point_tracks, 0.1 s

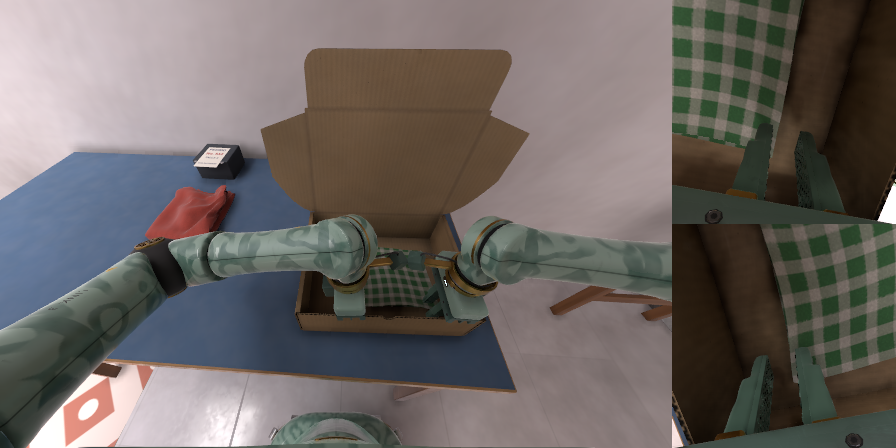R 194 168 456, -12 64 75, 4 -76 65, 20. L 36 165 460, 13 65 75, -2 75 -66, 20. Base. Head 0 49. Camera 1292, 0 -66 -75
0: (462.9, 278.2, 0.366)
1: (432.7, 315.3, 0.443)
2: (428.0, 295.7, 0.469)
10: (347.6, 275.3, 0.370)
11: (352.9, 313.3, 0.446)
12: (352.4, 294.0, 0.473)
base: (0.000, 0.000, 0.000)
head: (0.001, 0.851)

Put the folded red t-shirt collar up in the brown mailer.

0: (469.8, 271.1, 0.347)
1: (437.0, 311.2, 0.424)
2: (431.8, 291.0, 0.450)
10: (347.1, 268.6, 0.351)
11: (352.5, 309.5, 0.427)
12: (352.0, 289.7, 0.453)
